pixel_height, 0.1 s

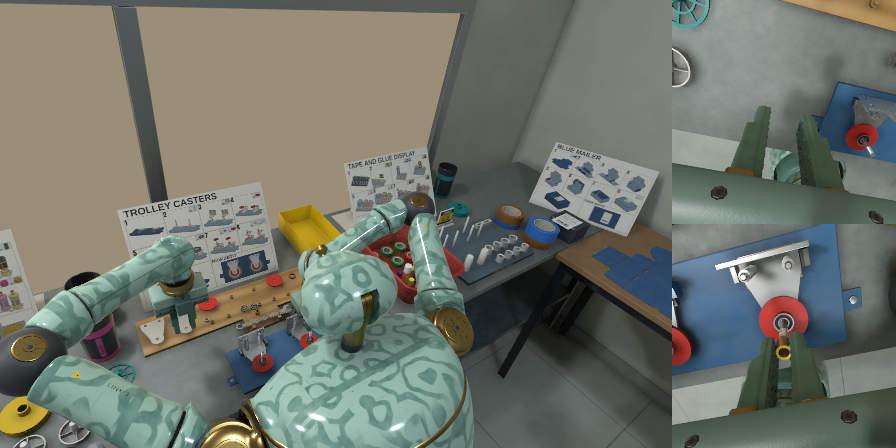R 21 834 707, 0 100 1, 84 0 54, 12. L -272 752 610, 0 100 -1, 84 1 55, 24. Base. Camera 926, 6 58 81, 99 -10 0

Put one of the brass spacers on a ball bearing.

R310324089500500500488 L183324175500500500500 B500500500
